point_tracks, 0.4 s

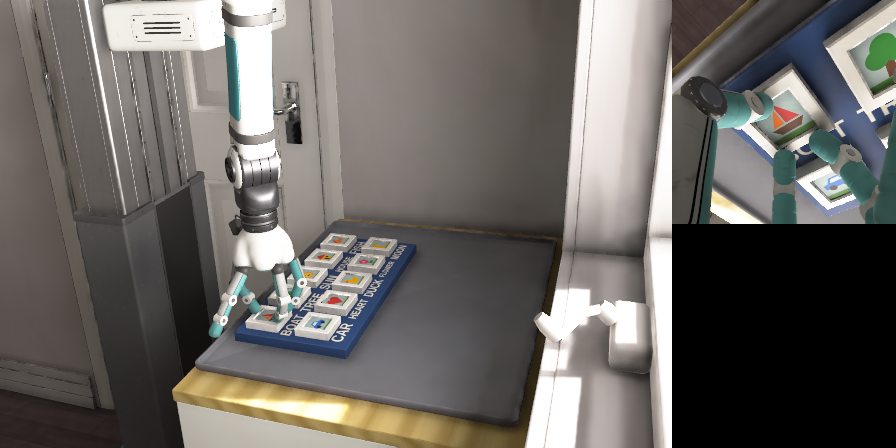R -112 142 1165, 6 93 37, 93 8 -36, 37, tips 0 -26 145, 111 -36 131, 16 22 146, -16 22 146, -113 -36 129. Camera 612, -6 -93 -37
0: (261.0, 241.8, 1.121)
1: (253.2, 305.0, 1.176)
2: (283.7, 309.3, 1.155)
3: (0.000, -0.026, 0.145)
4: (0.111, -0.036, 0.131)
5: (0.016, 0.022, 0.146)
6: (-0.016, 0.022, 0.146)
7: (-0.113, -0.036, 0.129)

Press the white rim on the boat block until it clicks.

0: (261.7, 250.7, 1.128)
1: (253.9, 312.8, 1.183)
2: (283.7, 317.3, 1.163)
3: (0.000, -0.031, 0.151)
4: (0.112, -0.036, 0.130)
5: (0.013, 0.018, 0.149)
6: (-0.016, 0.019, 0.149)
7: (-0.112, -0.036, 0.130)
